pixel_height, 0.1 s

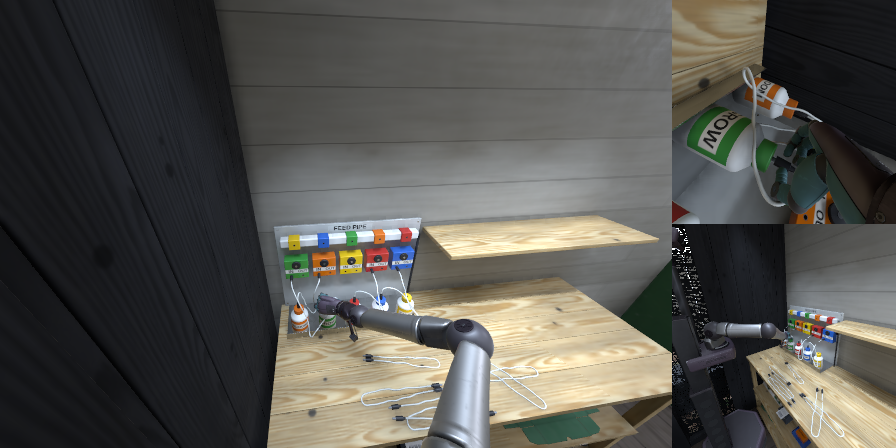R -44 767 717, -10 38 92, -99 6 -13, 8, tips 18 30 106, 18 63 108, 6 43 74, -10 40 66, -21 39 59. Base. Camera 930, 0 47 88, 100 0 0

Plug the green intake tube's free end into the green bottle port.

R325296177489499505499t501500500i500499500m500501500r500500501l500500500 B500500500
